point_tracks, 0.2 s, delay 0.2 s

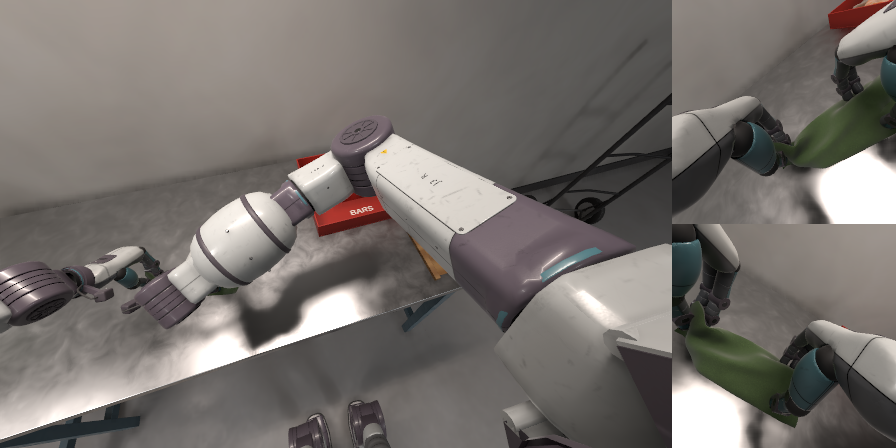R -337 140 681, -2 48 88, -12 -87 47, 55, tips 22 18 153, 30 94 155, 6 94 154. L -507 153 661, 4 58 81, 6 81 -59, 0, tips 14 -52 151, 32 -63 153, 5 -71 155. Base. Head -14 54. Camera 672, 0 -58 -81
0: (196.3, 257.2, 0.576)
1: (215.3, 285.3, 0.663)
2: (218.3, 259.6, 0.699)
3: (0.022, 0.018, 0.153)
4: (0.030, 0.094, 0.155)
5: (0.006, 0.094, 0.154)
10: (118.3, 258.1, 0.564)
11: (150.6, 281.7, 0.655)
12: (153.4, 274.9, 0.667)
13: (0.014, -0.052, 0.151)
14: (0.032, -0.063, 0.153)
15: (0.005, -0.071, 0.155)
base: (0.000, 0.000, 0.000)
head: (-0.250, 0.951)

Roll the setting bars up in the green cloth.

0: (196.4, 257.1, 0.576)
1: (215.9, 281.5, 0.668)
2: (218.0, 262.3, 0.695)
3: (0.022, 0.033, 0.151)
4: (0.030, 0.085, 0.154)
5: (0.006, 0.089, 0.153)
10: (118.6, 258.2, 0.565)
11: (150.8, 281.8, 0.656)
12: (153.6, 275.0, 0.668)
13: (0.025, -0.080, 0.139)
14: (0.029, -0.046, 0.146)
15: (0.006, -0.058, 0.149)
head: (-0.248, 0.951)
